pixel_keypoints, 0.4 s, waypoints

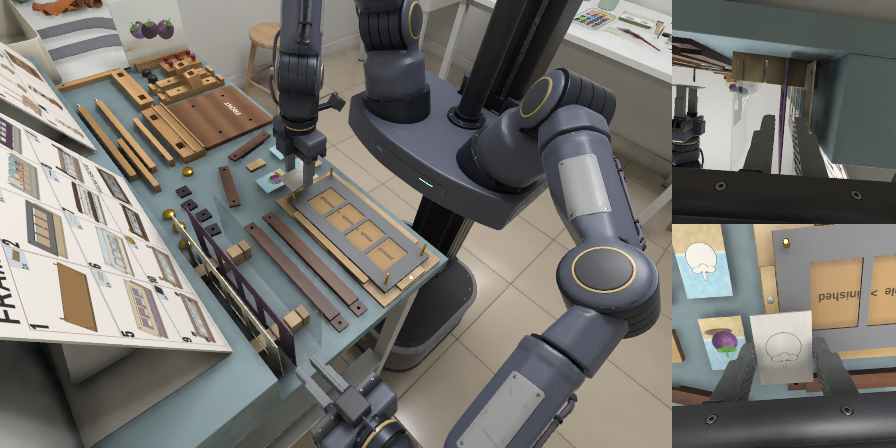R -78 -106 809, -8 64 77, 66 61 -44, 49. L -37 212 555, -66 -42 63, -74 50 -45, 16. Base. Camera 634, 7 -64 -77

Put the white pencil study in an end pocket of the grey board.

R522410418504465427526494428 L532811499 B500500500
